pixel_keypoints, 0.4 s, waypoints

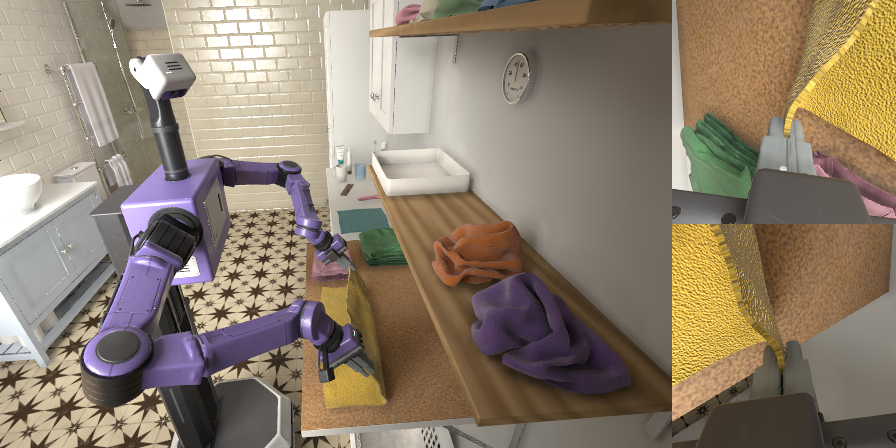R 73 337 807, 65 65 39, 76 -59 -26, 6. L 49 146 1165, 65 65 39, -76 60 27, 3. Base. Camera 1647, -3 -88 -47

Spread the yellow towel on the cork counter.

R473696522505735517511729519 L474547517497579515500576517 B500500500
